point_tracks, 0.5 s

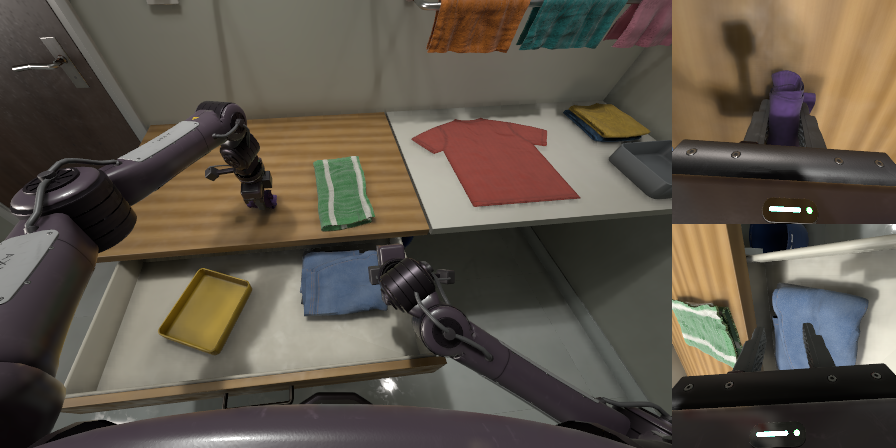R 111 98 633, 0 2 100, 11 99 -2, 41. L -212 -67 786, -1 46 89, -10 -89 46, 28. Base. Head 0 52. Camera 1384, 0 -61 -79
0: (394.1, 274.3, 0.513)
1: (381.6, 252.3, 0.633)
2: (384.5, 278.7, 0.632)
10: (249.9, 173.5, 0.679)
11: (261.2, 192.5, 0.797)
12: (260.8, 206.6, 0.775)
base: (0.000, 0.000, 0.000)
head: (0.002, 0.907)

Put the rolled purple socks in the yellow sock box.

0: (394.0, 274.5, 0.512)
1: (381.6, 252.4, 0.633)
2: (384.5, 278.9, 0.632)
10: (246.2, 171.1, 0.651)
11: (258.4, 188.1, 0.771)
12: (258.1, 203.1, 0.752)
head: (0.002, 0.905)
